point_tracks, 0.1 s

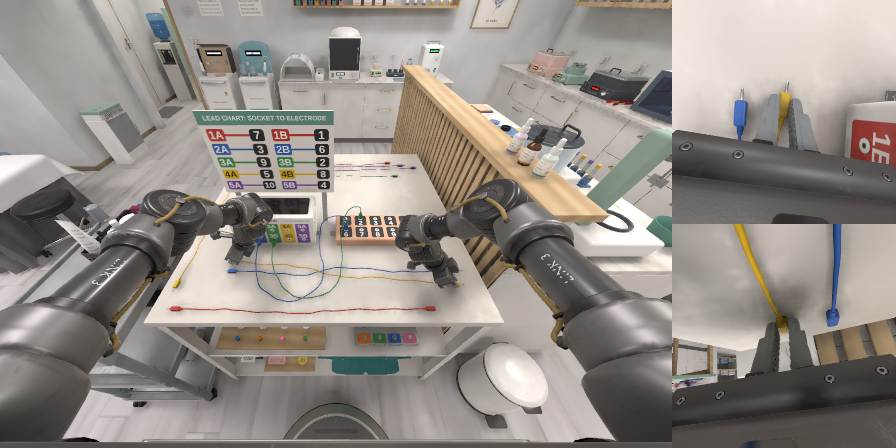R 398 196 756, 67 58 47, 12 -70 70, 12. L -379 128 824, -54 54 64, 12 -70 70, 12. Base. Head 0 45. Camera 693, 0 -71 -71
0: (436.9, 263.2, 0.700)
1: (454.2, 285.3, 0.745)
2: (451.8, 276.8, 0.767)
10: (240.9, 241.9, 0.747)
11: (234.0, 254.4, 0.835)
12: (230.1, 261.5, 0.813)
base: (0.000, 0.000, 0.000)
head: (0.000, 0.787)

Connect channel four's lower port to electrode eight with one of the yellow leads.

0: (436.7, 262.8, 0.699)
1: (453.6, 283.3, 0.748)
2: (452.1, 278.1, 0.762)
10: (241.1, 241.7, 0.747)
11: (233.5, 255.5, 0.831)
12: (231.1, 259.9, 0.817)
head: (0.002, 0.786)
